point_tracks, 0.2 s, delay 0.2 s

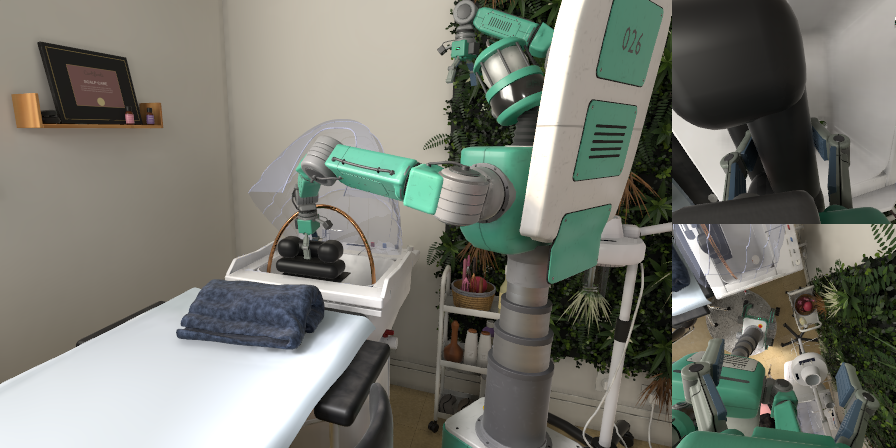R 423 -467 1414, 0 98 22, 79 -13 60, 116. L -86 99 1490, 7 93 37, 36 -36 86, 58. Base. Camera 637, 0 -98 -22
0: (463.6, 45.2, 1.388)
1: (448.6, 82.1, 1.373)
2: (473.4, 84.8, 1.455)
10: (307.7, 219.3, 1.446)
11: (315.1, 246.4, 1.524)
12: (306.1, 255.7, 1.457)
base: (0.000, 0.000, 0.000)

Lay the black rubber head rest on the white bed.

0: (464.0, 45.0, 1.387)
1: (448.8, 81.9, 1.372)
2: (473.6, 84.6, 1.454)
10: (301.3, 205.9, 1.394)
11: (308.4, 235.5, 1.465)
12: (301.0, 242.6, 1.414)
